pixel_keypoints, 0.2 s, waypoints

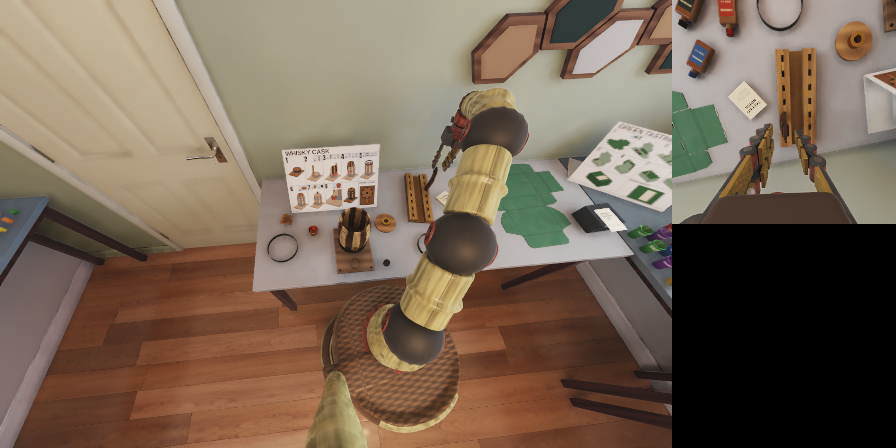R 463 -266 997, 0 49 87, -100 -7 4, 34. Base. Camera 946, 0 -49 -87

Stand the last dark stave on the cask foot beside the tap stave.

R614377501608410501596409501 B500500500
